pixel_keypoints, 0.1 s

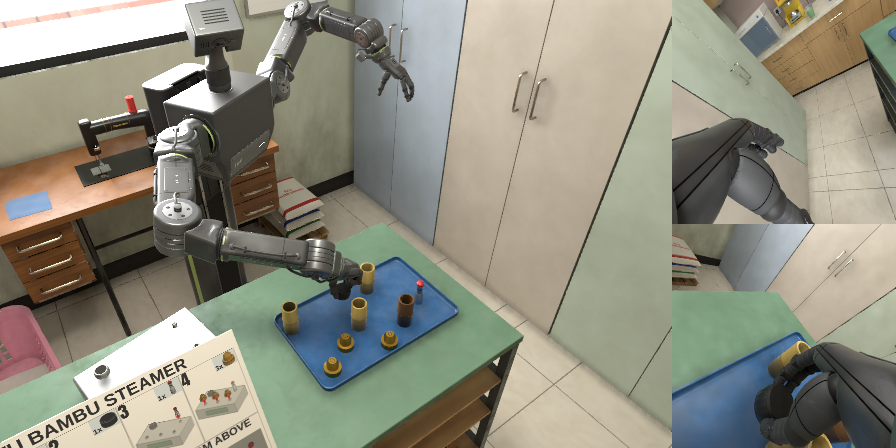R 16 156 1175, 2 79 62, 61 -50 61, 32, tips 13 14 104, 20 59 105, 5 60 105, -8 34 54, -18 33 48. L 183 -406 1537, 1 79 62, -89 -27 36, 81, tips 13 10 103, 18 -89 104, 3 -90 105, -11 -90 102, -24 -88 86. Base. Camera 929, -2 -79 -62

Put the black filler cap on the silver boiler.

R486531460482595468493582459t504535488i497481494m499482493r500500499l500500499 L559251500542303500571311500 B500500500
